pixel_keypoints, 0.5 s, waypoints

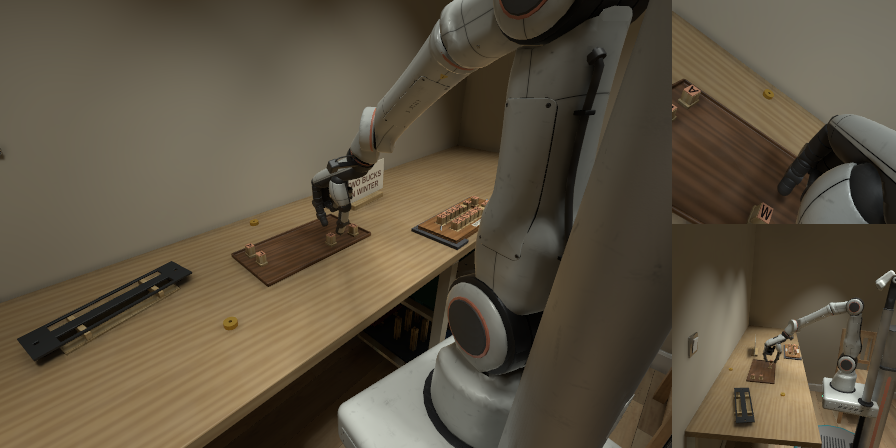R -10 0 877, 2 89 46, -65 -34 68, 22, tips 21 37 177, 22 97 178, 9 62 105, -14 57 93, -30 55 84. Base. Camera 1264, -2 -89 -46

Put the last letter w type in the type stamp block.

R493447510497513516491508504t501511499i501488499m499501500r500500500l500500501 B500500500
